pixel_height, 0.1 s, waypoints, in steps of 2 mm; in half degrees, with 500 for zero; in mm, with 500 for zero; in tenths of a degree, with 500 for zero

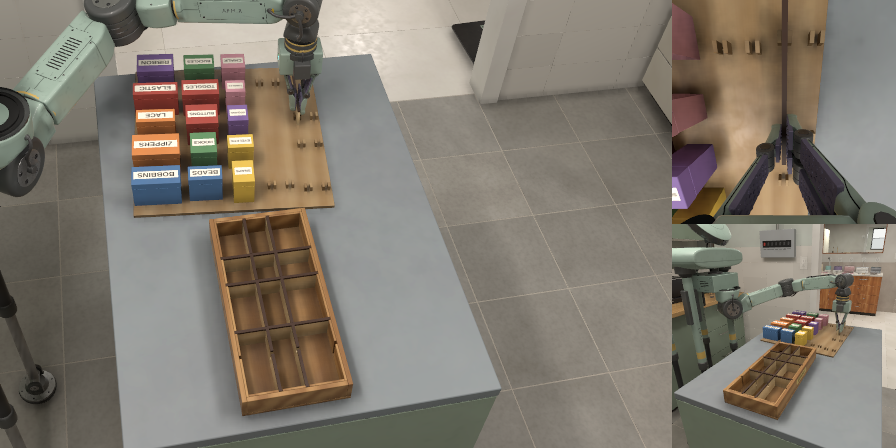R 18 1214 1349, 0 100 0, 99 0 14, 4. Base. Camera 2136, 6 76 64, 100 -8 0

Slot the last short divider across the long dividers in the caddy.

R296095469500499500496 B500500500
